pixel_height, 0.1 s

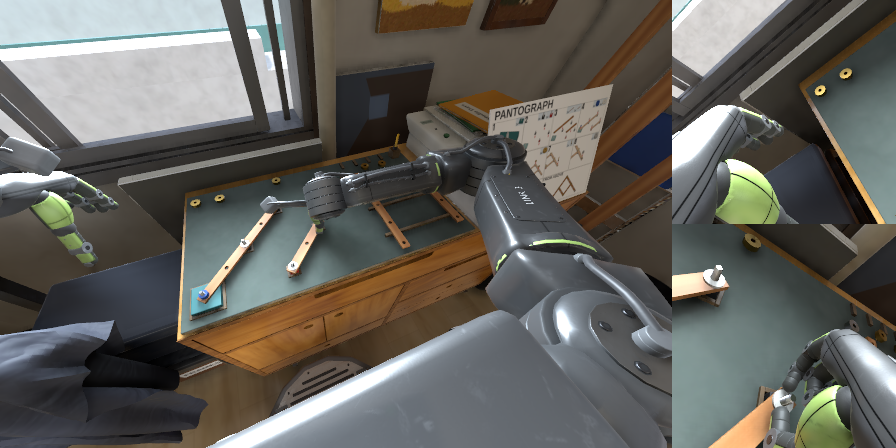R -45 466 379, -1 100 0, -10 0 99, 7, tips 18 31 107, 18 62 108, 7 45 64, -10 42 58, -22 41 53. L -385 288 222, 0 100 0, 36 0 -93, 96, tips 15 12 123, 21 -106 124, 4 -106 125, -13 -107 122, -28 -104 102. Base. Head -21 51. Camera 495, 0 78 63, 100 0 0

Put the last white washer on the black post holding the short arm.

R318223028500500500493t499503498i501494497m500500500r500500500l501500501 L098228206 B500500500 E501500
